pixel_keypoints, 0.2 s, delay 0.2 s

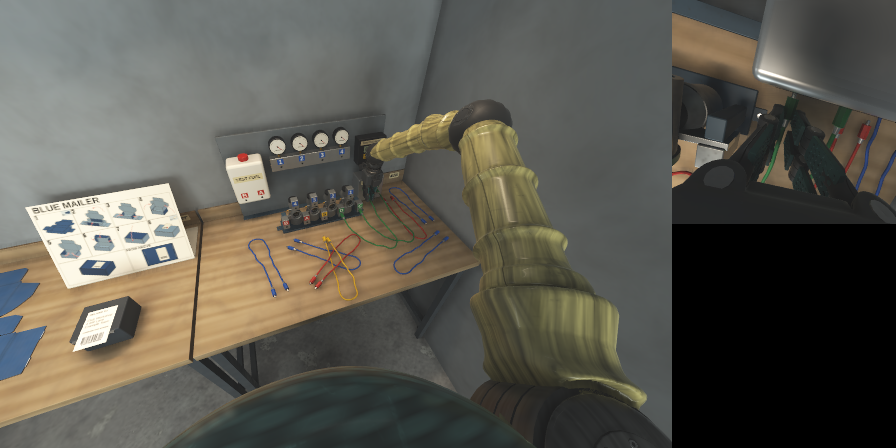R 156 -137 1134, -3 64 77, 95 -23 23, 12. Base. Head -17 44. Camera 760, 0 -72 -69

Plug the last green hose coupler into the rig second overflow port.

R534423504529454505532453503 E500500
